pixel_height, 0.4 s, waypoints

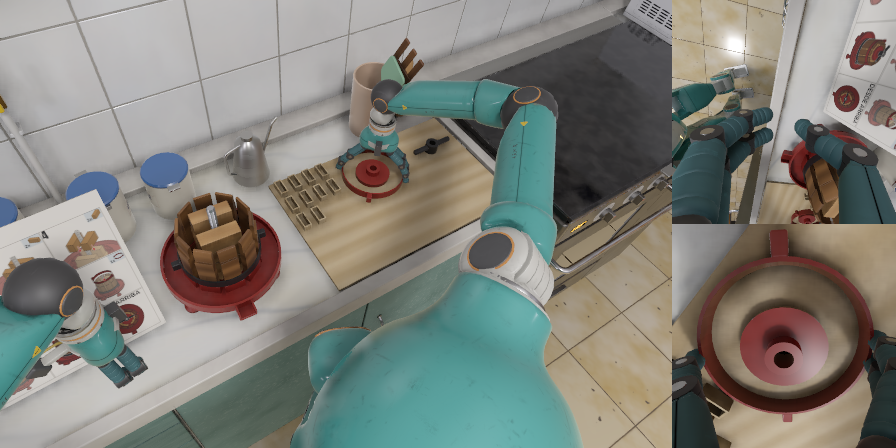R 146 902 817, -1 100 0, 99 1 -14, 126, tips 0 -84 140, 12 84 140, -12 84 140. L -269 705 257, 4 100 8, -65 -4 76, 21, tips 0 19 146, 12 -19 147, -12 -18 147. Base. Camera 924, 5 81 58, 100 -6 0

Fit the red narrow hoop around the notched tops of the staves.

R370162062500500500500t500529510i500479508m500481507 L122356218501500501500t500500500i500500500m500500500 B500500500
